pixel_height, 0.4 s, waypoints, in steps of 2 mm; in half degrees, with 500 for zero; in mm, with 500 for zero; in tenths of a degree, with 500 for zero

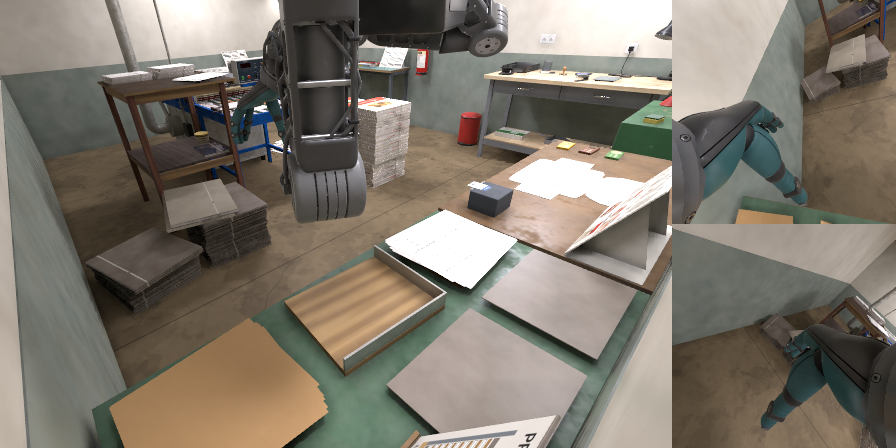R -48 224 1125, 0 100 0, -92 0 38, 96, tips 15 -12 123, 21 106 124, 4 106 125, -13 107 122. L -179 236 794, 0 100 0, 92 0 -38, 96, tips 15 12 123, 21 -106 124, 4 -106 125, -13 -107 122. Base. Camera 1465, -2 51 86, 100 4 0

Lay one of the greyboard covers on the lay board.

R323101621500500500500 L263138615500500500500 B506514399
